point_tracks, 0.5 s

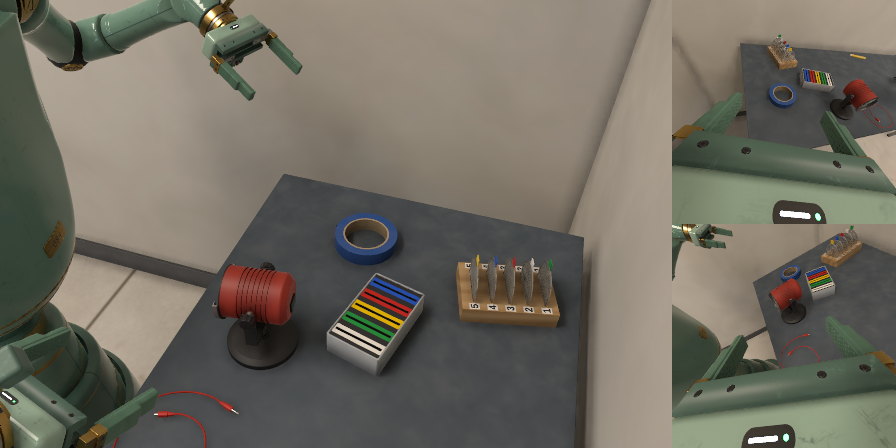R -235 146 603, 41 -18 90, 84 45 -29, 110. L -111 -254 1056, 69 71 -11, -62 51 -59, 110. Base. Camera 759, 1 -75 -66
0: (-12.1, 427.0, 0.495)
1: (52.7, 336.5, 0.622)
2: (147.9, 404.1, 0.583)
10: (225.1, 30.9, 1.069)
11: (244.8, 91.9, 1.018)
12: (295.8, 64.3, 1.095)
base: (0.000, 0.000, 0.000)

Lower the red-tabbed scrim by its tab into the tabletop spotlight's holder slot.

0: (-10.9, 426.5, 0.496)
1: (53.6, 336.2, 0.622)
2: (148.8, 403.8, 0.584)
10: (225.6, 31.1, 1.070)
11: (245.2, 92.0, 1.018)
12: (296.2, 64.6, 1.095)
base: (0.015, 0.078, -0.269)
